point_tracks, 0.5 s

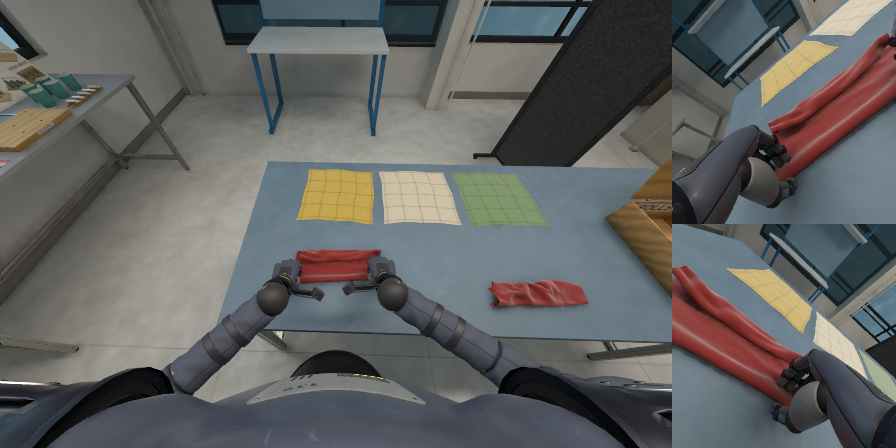R 118 173 737, 0 51 86, 2 -86 51, 23, tips 15 28 124, 21 66 125, 4 67 125, -13 66 122, -27 68 110. L -127 182 731, 1 52 86, -1 86 -52, 22, tips 15 -30 124, 21 -67 125, 4 -67 125, -12 -66 122, -28 -68 109. Base. Head 0 54. Camera 716, 0 -58 -81
0: (376.9, 262.2, 0.634)
1: (371.4, 282.0, 0.726)
2: (370.5, 269.1, 0.749)
3: (0.015, 0.028, 0.124)
4: (0.021, 0.066, 0.125)
5: (0.004, 0.067, 0.125)
6: (-0.013, 0.066, 0.122)
7: (-0.027, 0.068, 0.110)
10: (289.4, 266.0, 0.628)
11: (295.3, 285.3, 0.720)
12: (296.7, 272.6, 0.742)
13: (0.015, -0.030, 0.124)
14: (0.021, -0.067, 0.125)
15: (0.004, -0.067, 0.125)
16: (-0.012, -0.066, 0.122)
17: (-0.028, -0.068, 0.109)
base: (0.000, 0.000, 0.000)
head: (0.000, 0.948)

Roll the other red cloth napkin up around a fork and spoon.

0: (376.6, 262.7, 0.638)
1: (371.1, 279.5, 0.735)
2: (370.5, 270.8, 0.750)
3: (0.016, 0.037, 0.122)
4: (0.021, 0.059, 0.124)
5: (0.004, 0.064, 0.124)
6: (-0.012, 0.061, 0.122)
7: (-0.027, 0.063, 0.109)
10: (289.4, 266.6, 0.630)
11: (295.4, 282.8, 0.728)
12: (296.3, 274.1, 0.742)
13: (0.016, -0.039, 0.122)
14: (0.021, -0.062, 0.124)
15: (0.004, -0.063, 0.124)
16: (-0.012, -0.061, 0.122)
17: (-0.028, -0.062, 0.109)
head: (-0.002, 0.948)
